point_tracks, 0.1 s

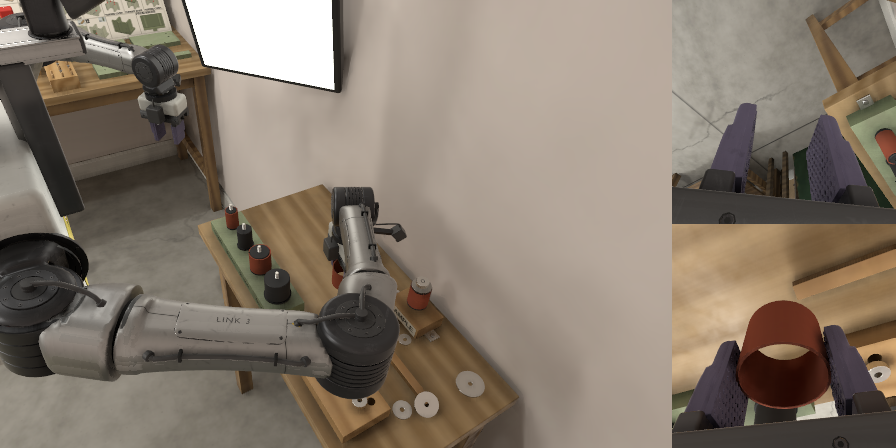R 21 95 998, -5 73 68, 36 65 -67, 54. L -402 -216 1168, -6 74 68, 97 20 -14, 39. Base. Camera 842, 6 -74 -67
0: (349.4, 226.7, 0.916)
1: (338.6, 256.5, 1.023)
2: (352.2, 282.2, 0.973)
10: (159.1, 87.6, 1.087)
11: (179.8, 135.7, 1.164)
12: (157.2, 131.4, 1.173)
base: (0.000, 0.000, 0.000)

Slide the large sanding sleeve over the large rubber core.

0: (326.8, 213.6, 0.889)
1: (317.2, 246.3, 0.994)
2: (330.8, 271.4, 0.945)
10: (158.9, 87.6, 1.087)
11: (179.6, 135.7, 1.164)
12: (157.1, 131.3, 1.172)
